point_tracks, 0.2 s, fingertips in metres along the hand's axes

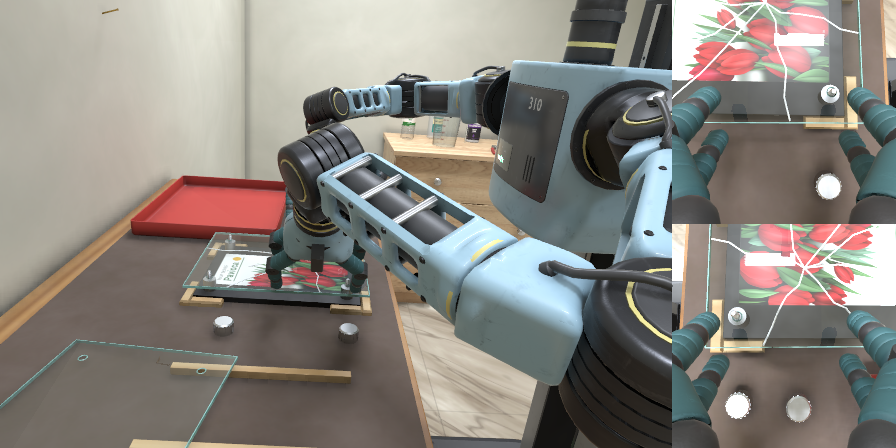R -27 -7 827, -4 96 -26, -100 -5 -3, 89, tips 18 -53 131, 19 53 131, -19 53 131, -19 -53 131. L -26 65 636, -6 55 83, 100 6 3, 89, tips 19 53 131, 19 -53 131, -19 -53 131, -19 53 131. Base. Camera 1118, 7 -93 -35
0: (322.9, 156.3, 0.858)
1: (350.3, 220.6, 0.829)
2: (288.7, 217.3, 0.825)
3 thumb: (0.018, -0.053, 0.131)
4 index: (0.019, 0.053, 0.131)
5 middle: (-0.019, 0.053, 0.131)
6 ring: (-0.019, -0.053, 0.131)
10: (318.6, 222.0, 0.536)
11: (355.9, 272.5, 0.638)
12: (276.0, 268.1, 0.634)
13 thumb: (0.019, 0.053, 0.131)
14 index: (0.019, -0.053, 0.131)
15 middle: (-0.019, -0.053, 0.131)
16 ring: (-0.019, 0.053, 0.131)
base: (0.000, 0.000, 0.000)

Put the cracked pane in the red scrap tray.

0: (322.6, 164.9, 0.861)
1: (349.9, 229.3, 0.831)
2: (288.3, 226.0, 0.828)
10: (318.1, 232.4, 0.544)
11: (354.9, 280.7, 0.646)
12: (275.8, 276.5, 0.642)
16 ring: (-0.019, 0.054, 0.131)
